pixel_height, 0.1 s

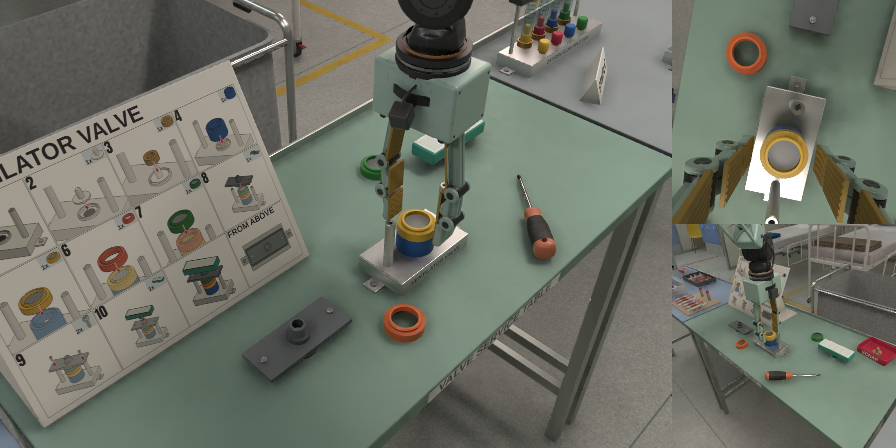R 115 654 772, 0 100 0, -76 0 65, 74. Camera 736, 0 66 75, 100 0 0

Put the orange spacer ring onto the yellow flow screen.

R417205098500500500500
